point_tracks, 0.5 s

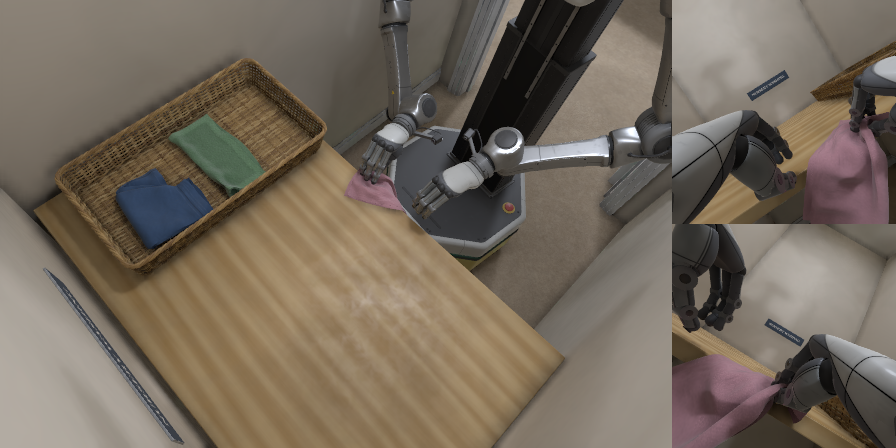R 92 -119 1279, -49 84 23, -37 3 -93, 0, tips 17 41 136, 26 54 136, 6 54 137, -11 52 132. L 209 -46 1219, -53 60 60, 63 -19 75, 19, tips 16 -34 133, 24 -68 135, 6 -70 135, -12 -70 131. Base. Camera 1089, 6 -46 -89
0: (396.0, 133.9, 1.252)
1: (372.7, 176.0, 1.289)
2: (370.3, 175.6, 1.270)
3: (0.017, 0.041, 0.136)
4: (0.026, 0.054, 0.136)
5: (0.006, 0.054, 0.137)
6: (-0.011, 0.052, 0.132)
10: (455.3, 170.9, 1.147)
11: (425.9, 202.7, 1.233)
12: (417.8, 205.3, 1.204)
13: (0.016, -0.034, 0.133)
14: (0.024, -0.068, 0.135)
15: (0.006, -0.070, 0.135)
16: (-0.012, -0.070, 0.131)
base: (0.000, 0.000, 0.000)

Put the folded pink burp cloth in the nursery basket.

0: (395.9, 134.1, 1.252)
1: (372.6, 176.2, 1.289)
2: (370.2, 175.8, 1.270)
3: (0.019, 0.053, 0.132)
4: (0.024, 0.046, 0.134)
5: (0.006, 0.048, 0.134)
10: (445.1, 167.5, 1.121)
11: (423.9, 197.3, 1.222)
12: (413.1, 202.5, 1.197)
13: (0.015, -0.032, 0.134)
14: (0.025, -0.069, 0.135)
16: (-0.012, -0.071, 0.131)
